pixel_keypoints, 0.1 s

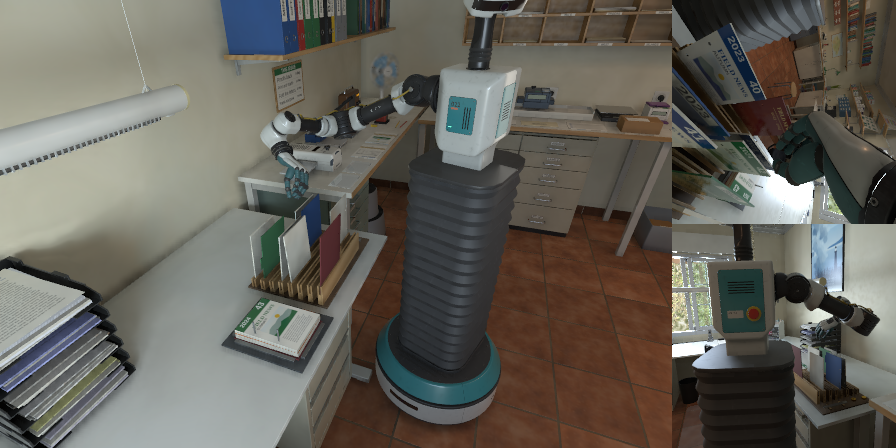R -140 -97 1239, -15 99 -5, 94 13 -31, 14, tips 15 32 124, 21 61 125, 3 62 125, -13 61 122, -28 63 109. Base. Camera 864, -4 -86 -51

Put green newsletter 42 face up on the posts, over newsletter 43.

R461416515454467512460468515t500500500i500501500m500500500r500500500l501500499 B500500500
